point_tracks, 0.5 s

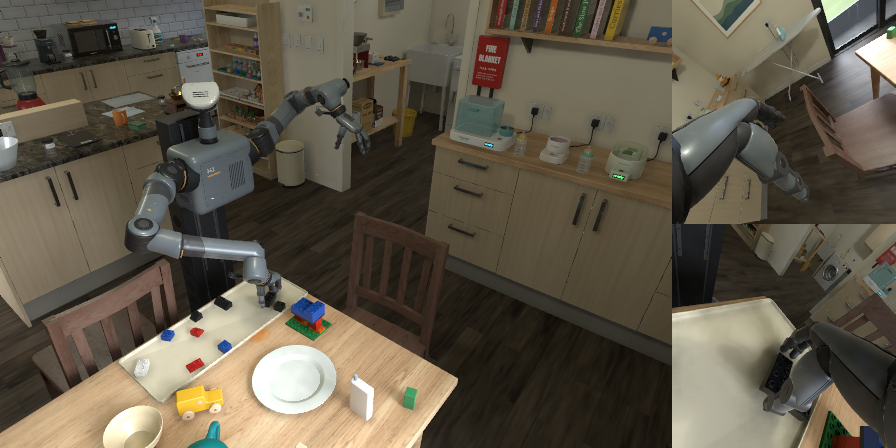R -244 259 1637, -1 85 53, 31 -50 81, 74, tips 17 1 123, 28 92 125, 6 92 125, -13 40 66. L 58 -295 1774, 1 86 52, -91 -21 36, 96, tips 17 13 122, 29 -106 123, 6 -107 125, -18 -107 121. Base. Camera 1106, 0 -85 -52
0: (264.8, 268.3, 1.574)
1: (261.7, 303.2, 1.599)
2: (272.9, 286.7, 1.676)
3: (0.017, 0.001, 0.123)
4: (0.028, 0.092, 0.125)
5: (0.006, 0.092, 0.125)
6: (-0.013, 0.040, 0.066)
10: (350.2, 117.7, 1.712)
11: (336.4, 145.4, 1.795)
12: (363.7, 149.9, 1.753)
13: (0.017, 0.013, 0.122)
14: (0.029, -0.106, 0.123)
15: (0.006, -0.107, 0.125)
16: (-0.018, -0.107, 0.121)
base: (0.000, 0.000, 0.000)

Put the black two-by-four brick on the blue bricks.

0: (265.0, 269.7, 1.577)
1: (263.0, 302.8, 1.610)
2: (271.9, 289.6, 1.671)
3: (0.017, 0.012, 0.123)
4: (0.027, 0.085, 0.125)
5: (0.006, 0.082, 0.125)
10: (350.2, 117.7, 1.712)
11: (336.4, 145.4, 1.795)
12: (363.7, 150.0, 1.753)
